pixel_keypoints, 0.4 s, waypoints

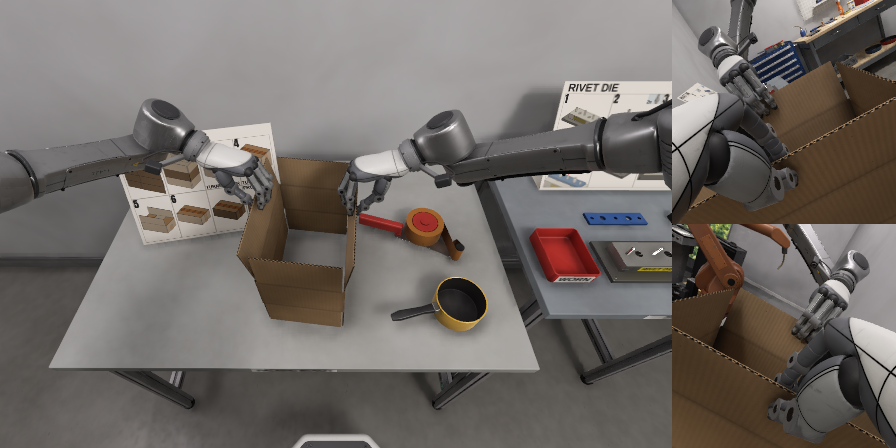R 38 -33 704, -31 70 64, -95 -24 -21, 0, tips 17 42 133, 24 55 135, 4 55 135, -11 55 131. L -175 -43 713, 29 73 62, -95 14 28, 0, tips 19 -50 132, 21 -63 135, 7 -63 134, -12 -64 131. Base. Head 0 52. Camera 1589, 0 -62 -79

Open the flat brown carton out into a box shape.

R531407520518478518507475516t501515495i498491497m501495498r500498499 L389407503412478505420474507t500487494i500509497m499504498r500502499
